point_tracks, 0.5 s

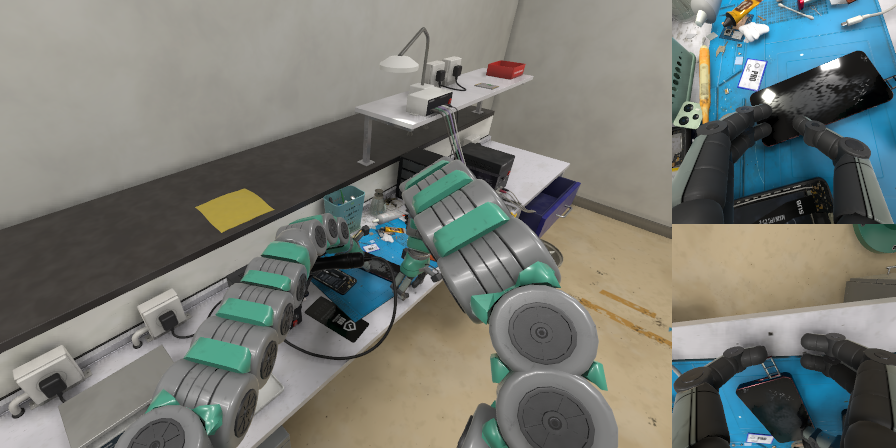R 210 194 1014, -6 79 61, -76 36 -54, 32, tips 0 -25 129, 12 24 131, -12 24 131. L 84 112 1085, 42 37 83, 56 62 -56, 23, tips 0 18 144, 12 -21 147, -12 -21 146. Camera 748, 0 -82 -58
0: (415.6, 259.7, 0.941)
1: (413.3, 285.7, 1.029)
2: (401.6, 294.1, 1.000)
3: (0.000, -0.025, 0.129)
4: (0.012, 0.024, 0.131)
5: (-0.012, 0.024, 0.131)
10: (346.8, 247.1, 0.985)
11: (366.4, 263.8, 1.073)
12: (358.1, 254.6, 1.097)
13: (0.000, 0.018, 0.144)
14: (0.012, -0.021, 0.147)
15: (-0.012, -0.021, 0.146)

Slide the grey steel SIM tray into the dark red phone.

0: (414.0, 258.9, 0.944)
1: (409.9, 284.1, 1.034)
2: (398.5, 292.5, 1.004)
3: (0.000, -0.026, 0.130)
10: (346.5, 250.1, 0.992)
11: (366.2, 267.3, 1.078)
12: (357.3, 257.2, 1.104)
13: (0.000, 0.022, 0.146)
15: (-0.012, -0.021, 0.147)
